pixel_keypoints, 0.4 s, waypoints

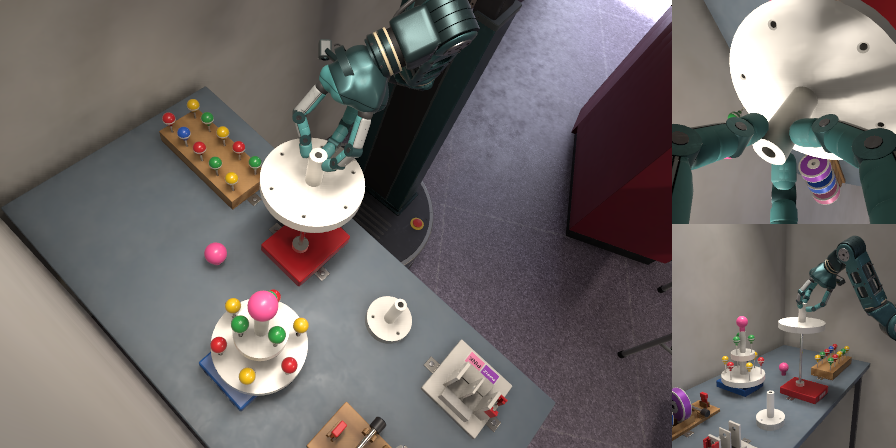R -20 -102 723, -42 76 50, 91 31 29, 20, tips 0 -21 152, 12 7 151, -17 10 152. Camera 913, 15 -46 -87

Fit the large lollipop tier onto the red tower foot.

R520290511477395513493404507t499509496i500499500m509489494
